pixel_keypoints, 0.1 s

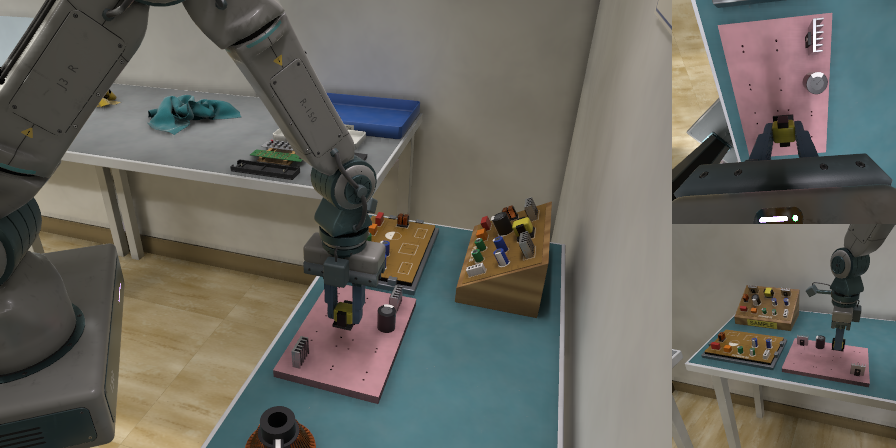R 14 134 858, 2 87 49, 94 15 -31, 29. Camera 616, -2 -87 -49

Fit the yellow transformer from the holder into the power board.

R515505515509602509521606519
